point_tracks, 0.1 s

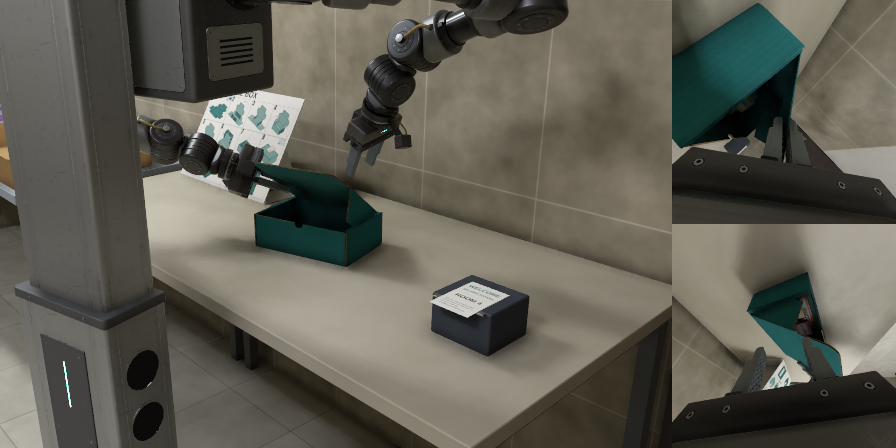R 50 -121 1405, -23 66 71, -69 41 -60, 51. L -112 -87 1570, 94 33 5, 32 -93 17, 7. Base. Camera 1353, 0 -94 -34
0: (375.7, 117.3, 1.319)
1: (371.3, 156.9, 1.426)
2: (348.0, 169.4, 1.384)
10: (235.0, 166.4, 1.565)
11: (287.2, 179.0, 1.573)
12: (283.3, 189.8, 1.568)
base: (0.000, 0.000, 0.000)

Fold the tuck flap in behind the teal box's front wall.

0: (357.3, 103.1, 1.335)
1: (349.5, 142.3, 1.442)
2: (329.6, 155.8, 1.395)
10: (234.9, 167.0, 1.566)
11: (286.7, 180.6, 1.573)
12: (283.7, 188.9, 1.569)
base: (0.000, 0.000, -0.001)
